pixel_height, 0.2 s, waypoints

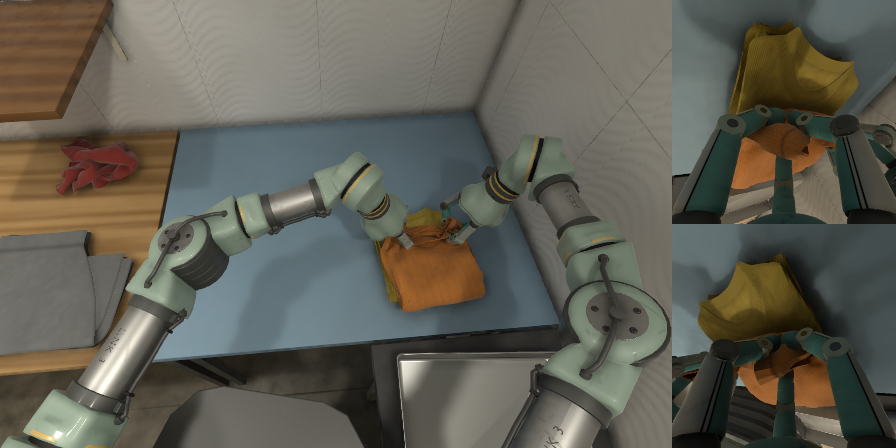R 243 660 379, -34 94 -3, 59 19 -78, 5, tips 0 -11 143, 11 -1 142, -6 7 142. L 134 661 367, 44 89 7, 38 -26 89, 5, tips 0 12 143, 10 -1 142, -8 -5 143. Base. Camera 729, 0 86 52, 100 0 0

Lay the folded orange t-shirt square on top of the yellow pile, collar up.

R449231067500502500516t500522486i471490478m525482476 L398236067500500501515t500478486i472511477m527516477 B500500500
